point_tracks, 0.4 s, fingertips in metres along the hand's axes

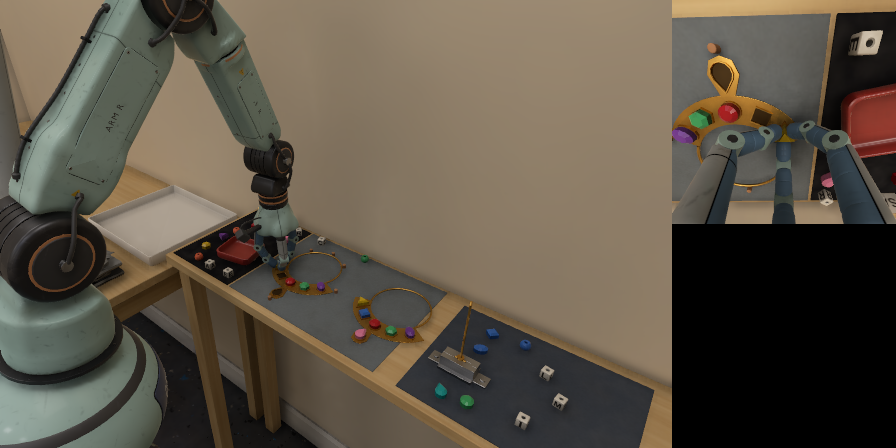R -123 84 1029, 2 85 52, -34 -49 81, 8, tips 0 -11 145, 11 6 146, -11 6 146. Camera 608, 0 -86 -50
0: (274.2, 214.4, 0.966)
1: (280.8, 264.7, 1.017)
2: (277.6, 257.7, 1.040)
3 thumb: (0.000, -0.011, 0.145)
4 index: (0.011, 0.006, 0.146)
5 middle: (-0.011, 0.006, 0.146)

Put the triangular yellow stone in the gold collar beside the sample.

0: (274.2, 215.0, 0.966)
1: (281.1, 266.3, 1.015)
2: (277.2, 257.3, 1.044)
3 thumb: (0.000, -0.015, 0.145)
4 index: (0.015, 0.008, 0.146)
5 middle: (-0.014, 0.008, 0.146)
